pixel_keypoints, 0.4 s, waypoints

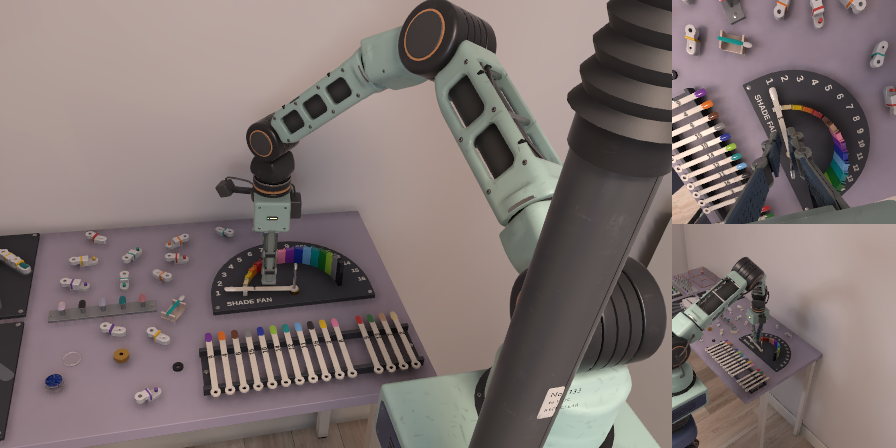R -124 86 1207, -9 81 58, -11 -59 80, 13. Base. Camera 1626, 9 -81 -58

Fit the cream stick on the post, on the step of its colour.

R472468458465559460470542461
